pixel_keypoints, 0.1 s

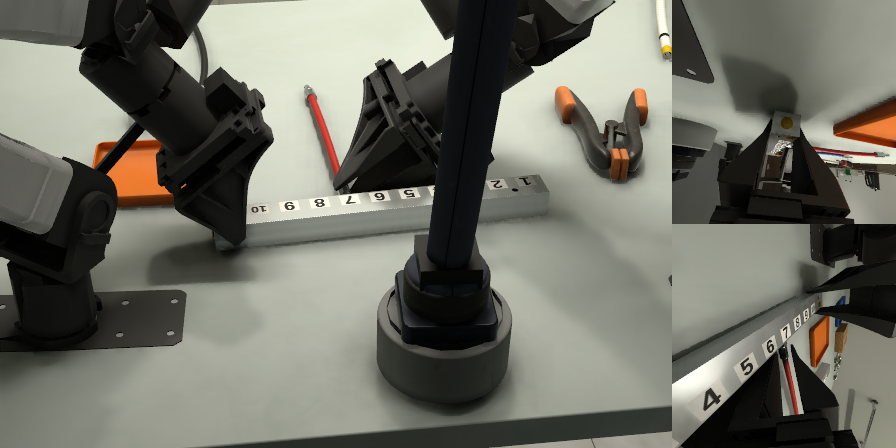R 13 -33 1017, -82 53 21, -54 -62 -57, 18. L -92 -1 977, 62 57 54, -17 -57 81, 30. Camera 578, -1 -82 -58

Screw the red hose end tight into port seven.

R619327497521455496507434506 L296372500392479496396517504
